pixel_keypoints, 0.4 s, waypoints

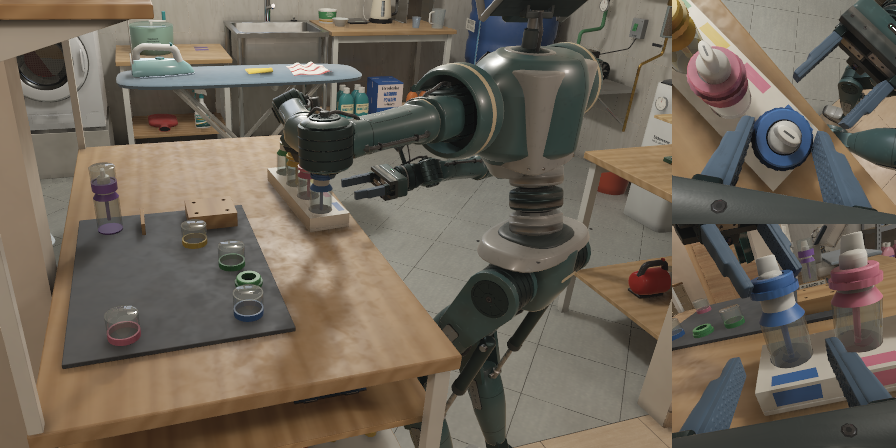R 40 -85 1448, -93 21 -31, -37 -41 83, 70. L -34 -126 1392, 28 53 80, 84 27 -47, 51. Base. Camera 639, 3 -90 -44

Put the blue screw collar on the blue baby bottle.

L468372503495426505474418501 B500500500
